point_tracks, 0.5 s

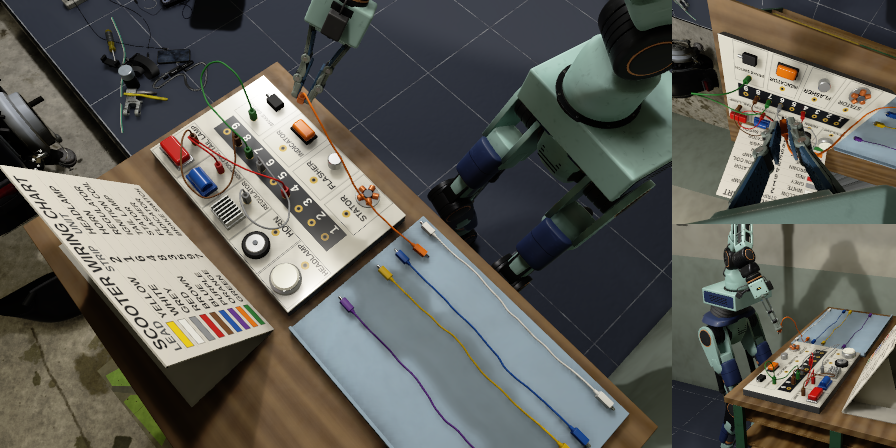R -54 -241 915, -41 62 67, 89 43 15, 13. Base. Camera 945, 1 -41 -91
0: (332.1, 29.0, 0.835)
1: (296.6, 83.4, 0.913)
2: (313.2, 92.0, 0.918)
base: (0.000, 0.000, 0.000)

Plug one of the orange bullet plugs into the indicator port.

0: (303.1, 63.0, 0.949)
1: (278.2, 117.9, 1.010)
2: (286.6, 122.8, 1.007)
